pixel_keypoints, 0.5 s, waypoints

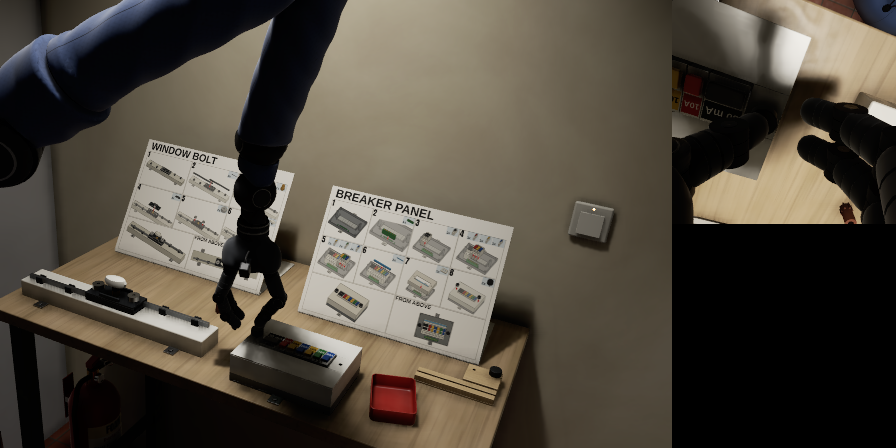R -170 180 1357, -9 91 41, -99 -14 8, 22, tips 0 -23 177, 15 21 179, -15 22 178. Base. Camera 829, 9 -91 -40

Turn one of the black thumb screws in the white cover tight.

R416561490424637504404649477t500500500i500500500m500500500 B500500500
